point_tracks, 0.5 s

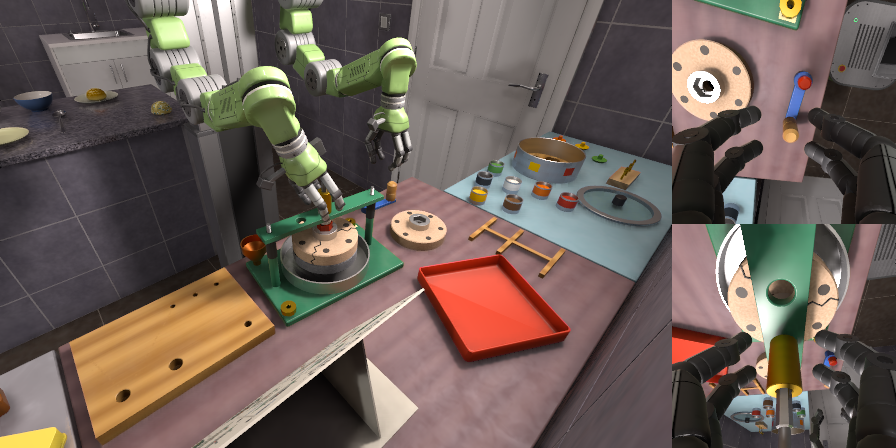R -30 -46 727, 32 61 72, -55 -50 67, 57, tips 18 -37 147, 18 36 147, -18 36 147, -18 -36 147. L 138 -174 941, -1 80 59, -73 -41 55, 42, tips 18 29 146, 18 -29 147, -18 -28 147, -18 29 147. Base. Camera 590, 1 -80 -59
0: (298.7, 159.1, 0.640)
1: (330.9, 210.1, 0.701)
2: (311.8, 193.3, 0.752)
3: (0.018, -0.037, 0.147)
4: (0.018, 0.036, 0.147)
5: (-0.018, 0.036, 0.147)
6: (-0.018, -0.036, 0.147)
10: (389.9, 116.3, 0.870)
11: (376.4, 156.2, 0.958)
12: (394.7, 163.2, 0.924)
13: (0.018, 0.029, 0.146)
14: (0.018, -0.029, 0.147)
15: (-0.018, -0.028, 0.147)
16: (-0.018, 0.029, 0.147)
base: (0.000, 0.000, 0.000)

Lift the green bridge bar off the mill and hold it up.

0: (299.3, 168.3, 0.650)
1: (331.1, 217.6, 0.711)
2: (311.9, 200.6, 0.762)
10: (389.9, 116.3, 0.869)
11: (376.4, 156.2, 0.958)
12: (394.7, 163.1, 0.924)
15: (-0.018, -0.029, 0.146)
